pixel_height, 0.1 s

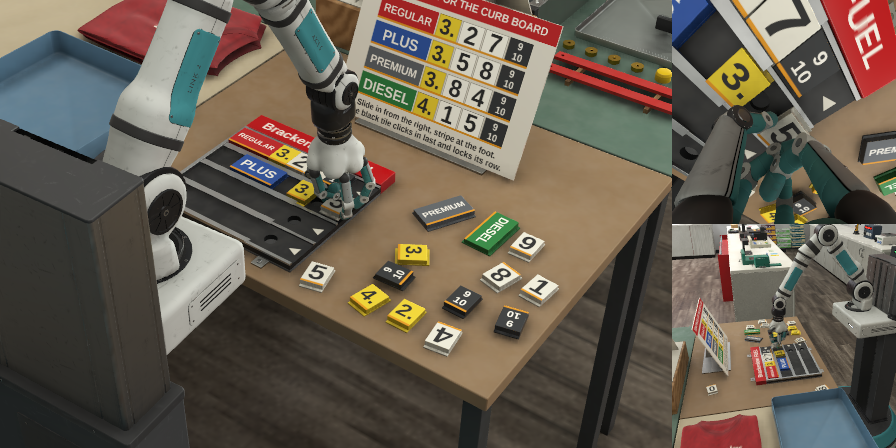R 4 1241 1590, 4 100 5, 81 0 -59, 43, tips 0 -26 147, -20 7 93, 17 26 148, -17 26 148, 13 4 121. Base. Camera 1280, 0 63 78, 100 0 0

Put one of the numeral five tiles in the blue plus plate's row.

R336201037500500500485t500522488i500500501m495482493r506482493l502500498
